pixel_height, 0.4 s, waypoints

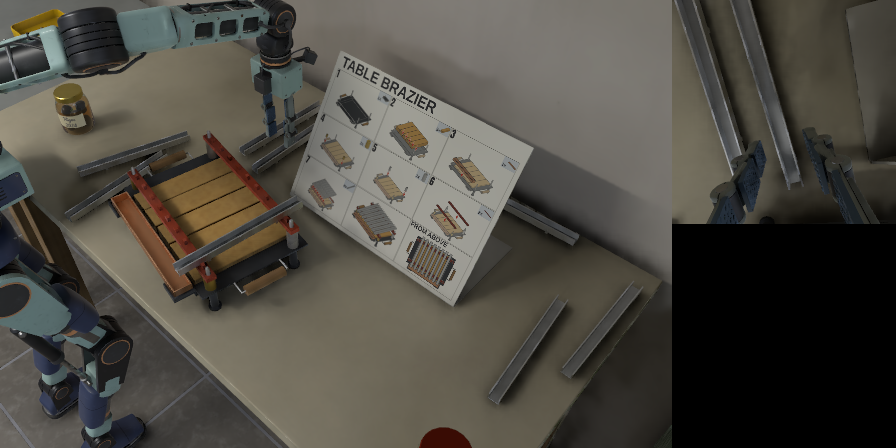R -119 888 1129, -1 100 -1, 74 0 -67, 45. Base. Camera 963, 0 72 69, 100 -1 0

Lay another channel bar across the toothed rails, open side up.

R280136061500500499500 B500500500
